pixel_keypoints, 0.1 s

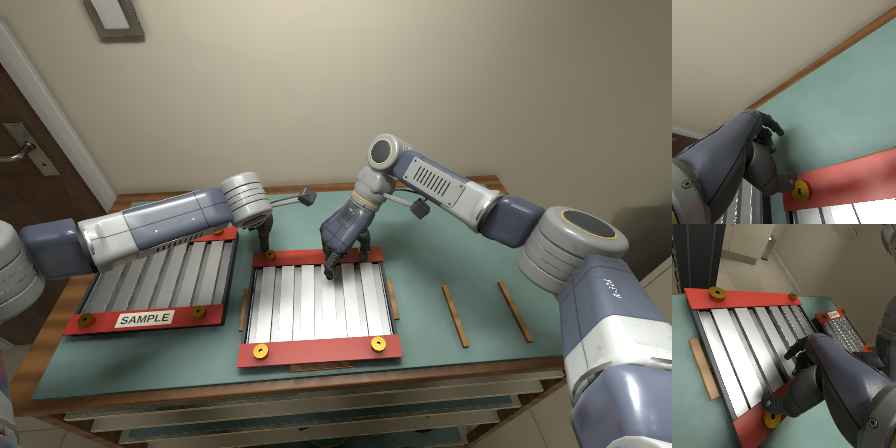R 21 83 674, 1 69 72, -78 45 -43, 44, tips 23 8 124, 15 89 124, 6 43 74, -10 40 66, -21 39 60. L -156 26 728, -1 70 72, 25 70 -67, 39, tips 10 -12 122, 15 -89 124, 6 -43 74, -10 -40 66, -21 -39 60. Base. Camera 1456, 0 -69 -72

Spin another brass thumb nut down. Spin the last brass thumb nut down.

R507490515519538515493563512t492500500m500500500r500500500l500500499 L427456500437533497433502503t503502500i500501500m500500500r500499499l500500500 B500500500
